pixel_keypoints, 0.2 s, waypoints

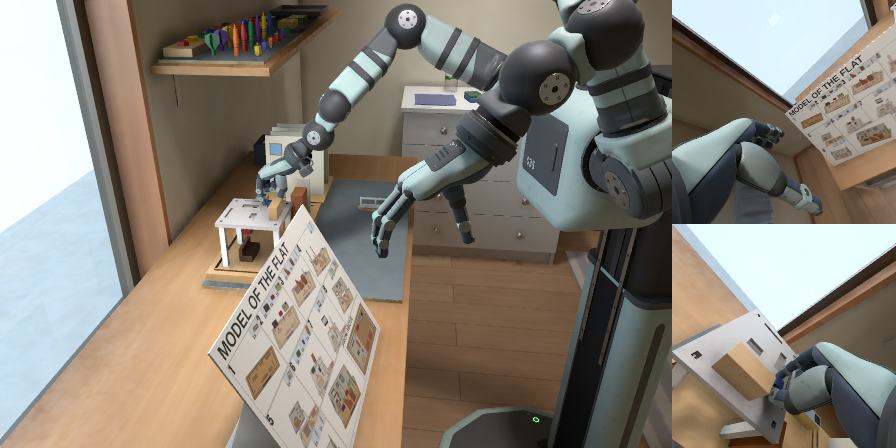R -152 -51 1285, -9 88 47, -98 -18 13, 5, tips 13 27 104, 13 53 105, 5 37 55, -8 35 49. L 99 16 618, 1 89 46, 99 -6 8, 81, tips 13 10 103, 18 -89 104, 3 -89 105, -11 -90 102. Base. Camera 1458, -1 -89 -46

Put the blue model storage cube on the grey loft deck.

R436394500441467500428463500t500496501i500500500m500500500r500500500 L594366500 B500500500
